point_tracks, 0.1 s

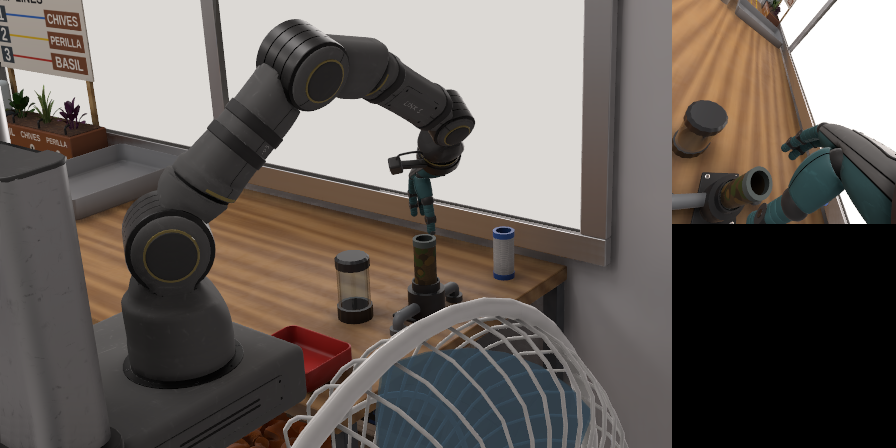R 137 -9 1633, 7 93 36, -18 -34 92, 73, tips 13 -4 104, 18 82 105, 3 82 105. Base. Camera 1528, -7 -93 -35
0: (419.8, 143.7, 1.590)
1: (430.5, 227.4, 1.590)
2: (415.4, 207.5, 1.676)
3: (0.013, -0.004, 0.104)
4: (0.018, 0.082, 0.105)
5: (0.003, 0.082, 0.105)
base: (0.000, 0.000, 0.000)

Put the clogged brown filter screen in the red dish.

0: (419.4, 145.8, 1.592)
1: (430.1, 229.2, 1.593)
2: (415.3, 209.7, 1.677)
3: (0.013, 0.000, 0.104)
4: (0.018, 0.079, 0.105)
5: (0.003, 0.079, 0.105)
